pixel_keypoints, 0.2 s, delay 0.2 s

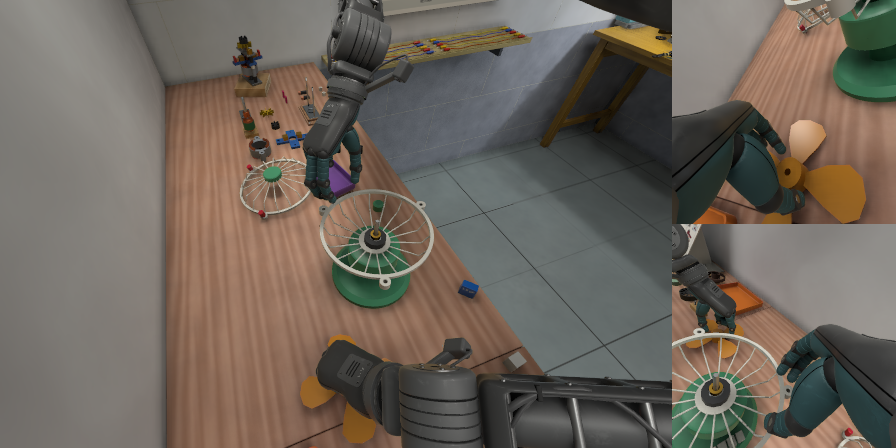R 10 -67 539, 20 76 62, -73 54 -43, 47, tips 15 16 124, 24 78 126, 6 78 125, -10 40 66. L 22 243 485, 2 64 77, 82 43 -38, 32, tips 15 -14 124, 15 -79 126, 6 -44 70, -10 -42 61. Base. Camera 560, -1 -64 -76

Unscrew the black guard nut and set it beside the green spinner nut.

R534363412549459424512466464t500500500i500500500m500501500r500500500 L520657371537702418508677412t500499500i500499500m500500504r500501504 B500500500
